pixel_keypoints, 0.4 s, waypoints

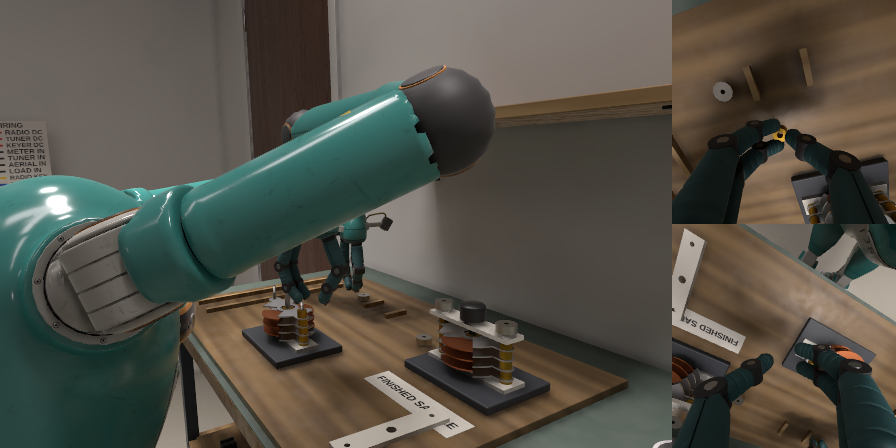R -35 104 732, 2 99 16, -87 -6 49, 23, tips 0 -20 145, 12 20 147, -12 21 147. L 39 119 985, 5 99 16, 18 15 -97, 2, tips 0 10 145, 12 -12 148, -12 -7 146. Base. Camera 346, -4 -99 -15

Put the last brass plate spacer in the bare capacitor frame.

R479497464495621462470615465t500500500i500501500m500499500 L475479445479572449478569444t500491497i500509497m500504498 B500500500
